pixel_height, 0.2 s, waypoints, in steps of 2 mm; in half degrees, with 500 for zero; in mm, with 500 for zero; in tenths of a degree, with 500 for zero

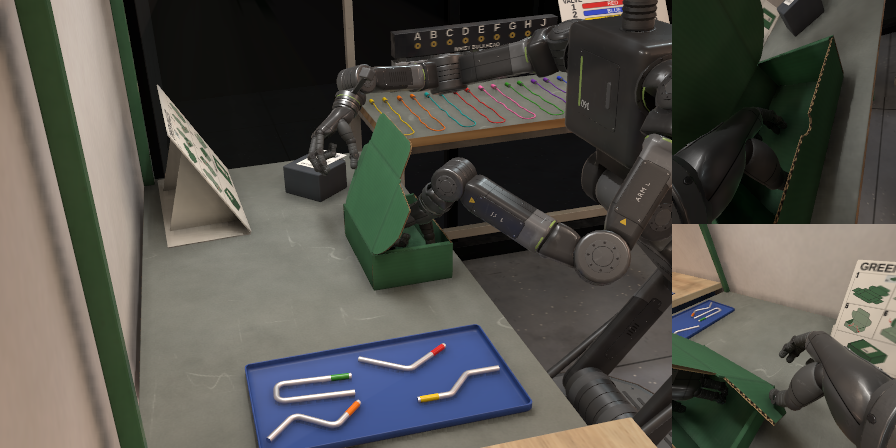R -30 635 1591, 22 79 -57, -91 -4 -41, 52, tips 14 15 125, 24 82 125, 6 82 125, -10 40 67, -22 39 59. L 108 780 1437, -2 100 1, 84 2 -55, 81, tips 15 2 124, 24 -94 126, 6 -94 125, -10 -40 66, -21 -39 59. Base. Camera 1646, -3 44 90, 100 6 0

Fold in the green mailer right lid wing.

R347168507500500499504t503495500i500500500m500500500r500500500l500500500 L409257427501500500485t501492501i500500500m499498501r500500500l500499499 B500500500
